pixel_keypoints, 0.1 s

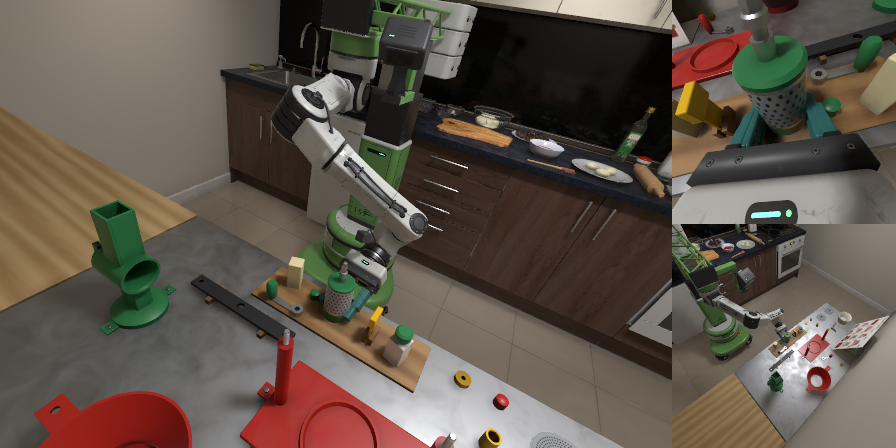R 2 173 677, -60 71 -37, -78 -44 44, 55. Base. Camera 547, 14 -82 -56

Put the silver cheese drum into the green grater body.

R532555497512632500489607493 B500500500
